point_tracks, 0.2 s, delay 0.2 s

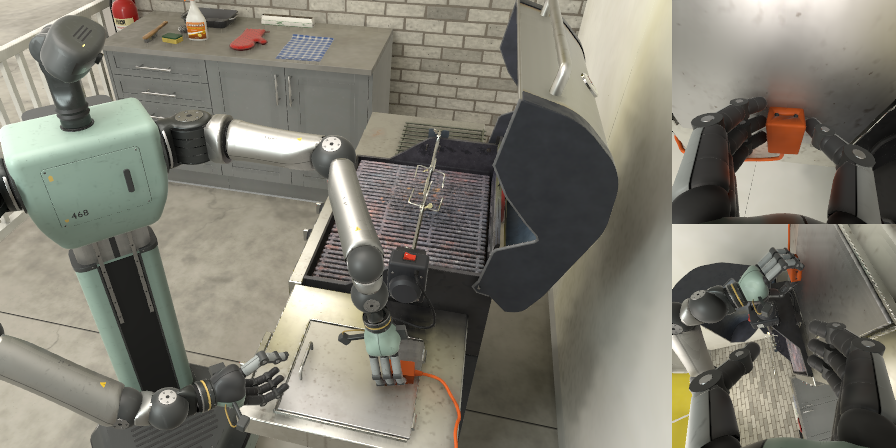R -120 304 1155, 84 -18 51, -18 79 59, 55, tips 0 -37 145, 23 36 146, 0 36 146, -23 36 146. L 129 329 1251, 26 80 55, 15 -59 79, 43, tips 0 33 145, 23 -28 146, 0 -27 147, -23 -27 146. Camera 1056, -1 -79 -61
0: (223.5, 387.4, 1.094)
1: (279.8, 356.6, 1.133)
2: (275.5, 379.4, 1.177)
3: (0.000, -0.037, 0.145)
4: (0.023, 0.036, 0.146)
5: (0.000, 0.036, 0.146)
6: (-0.023, 0.036, 0.146)
10: (380.4, 331.4, 1.185)
11: (392.7, 357.0, 1.276)
12: (390.7, 379.2, 1.226)
13: (0.000, 0.033, 0.145)
14: (0.023, -0.028, 0.146)
15: (0.000, -0.027, 0.147)
16: (-0.023, -0.027, 0.146)

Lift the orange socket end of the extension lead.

0: (223.7, 387.3, 1.094)
1: (280.0, 356.3, 1.133)
2: (275.6, 379.4, 1.177)
10: (380.5, 331.8, 1.189)
11: (392.5, 360.7, 1.271)
12: (391.3, 374.6, 1.240)
13: (0.000, 0.014, 0.140)
14: (0.023, -0.018, 0.144)
15: (0.000, -0.018, 0.144)
16: (-0.023, -0.018, 0.145)
